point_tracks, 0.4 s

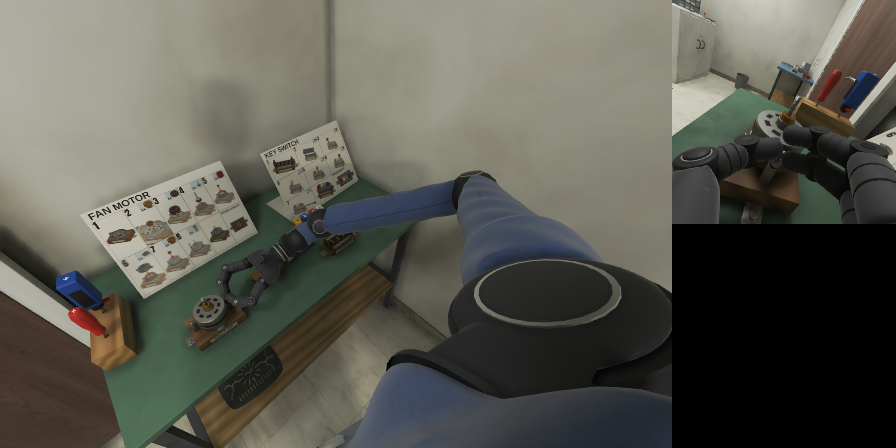R -316 204 754, -75 60 -30, -66 -71 23, 0, tips 0 -13 158, 15 8 160, -15 8 160. Base. Camera 757, 0 -73 -69
0: (258.7, 267.7, 0.790)
1: (225.6, 297.8, 0.752)
2: (221.6, 292.3, 0.756)
3: (0.000, -0.013, 0.158)
4: (0.015, 0.008, 0.160)
5: (-0.015, 0.008, 0.160)
base: (0.000, 0.000, 0.000)

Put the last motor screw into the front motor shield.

0: (259.1, 268.7, 0.793)
1: (226.1, 298.7, 0.755)
2: (222.1, 293.2, 0.760)
3: (0.000, -0.011, 0.158)
4: (0.015, 0.008, 0.159)
5: (-0.015, 0.007, 0.160)
